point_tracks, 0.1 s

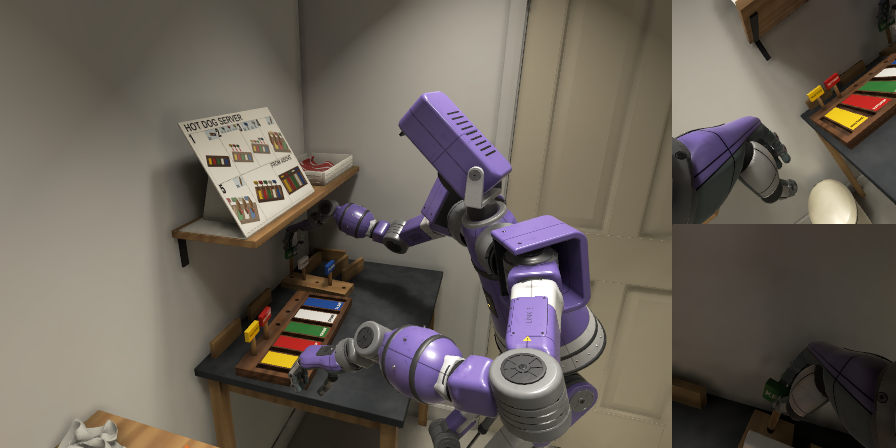R -172 104 1635, -24 97 8, -89 -26 38, 9, tips 16 35 124, 20 60 125, 4 58 126, -12 55 122. L -50 353 935, -22 87 43, 89 36 -29, 25, tips 15 -27 124, 21 -67 125, 4 -67 126, -13 -67 122. Base. Camera 792, -2 -94 -34
0: (297.5, 219.9, 1.625)
1: (293.3, 251.2, 1.630)
2: (286.9, 249.1, 1.641)
3: (0.016, 0.035, 0.124)
4: (0.020, 0.060, 0.125)
5: (0.004, 0.058, 0.126)
6: (-0.012, 0.055, 0.122)
10: (323.2, 342.9, 0.883)
11: (321.0, 388.9, 0.929)
12: (303.2, 379.3, 0.941)
13: (0.015, -0.027, 0.124)
14: (0.021, -0.067, 0.125)
15: (0.004, -0.067, 0.126)
16: (-0.013, -0.067, 0.122)
base: (0.000, 0.000, 0.000)

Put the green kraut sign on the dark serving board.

0: (296.1, 220.9, 1.614)
1: (291.0, 252.2, 1.620)
2: (286.5, 250.7, 1.628)
3: (0.014, 0.051, 0.119)
4: (0.020, 0.051, 0.122)
5: (0.004, 0.054, 0.123)
6: (-0.013, 0.053, 0.121)
10: (323.2, 342.9, 0.883)
11: (321.1, 389.0, 0.929)
12: (303.1, 379.3, 0.941)
14: (0.021, -0.066, 0.125)
15: (0.004, -0.066, 0.125)
